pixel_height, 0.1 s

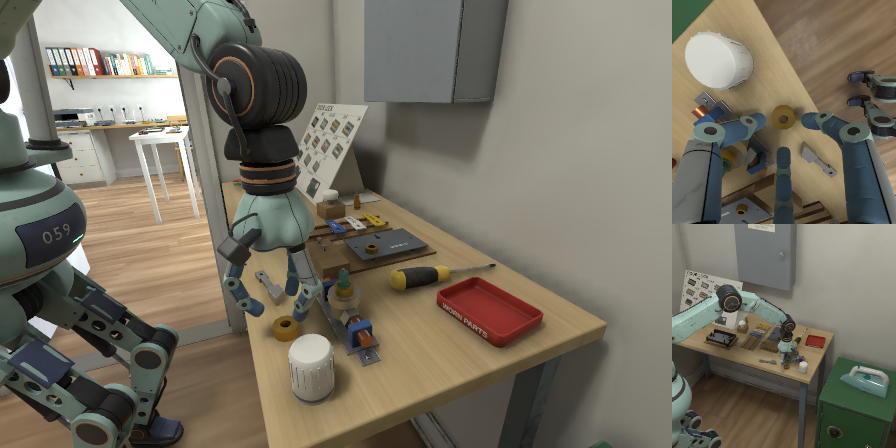R -77 243 334, 0 100 -1, -74 0 67, 47, tips 0 -32 147, 27 15 147, -27 15 146. Camera 296, -1 38 92, 100 3 0

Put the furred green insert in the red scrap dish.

R293271092500506500500t500501500i500500500m499501500
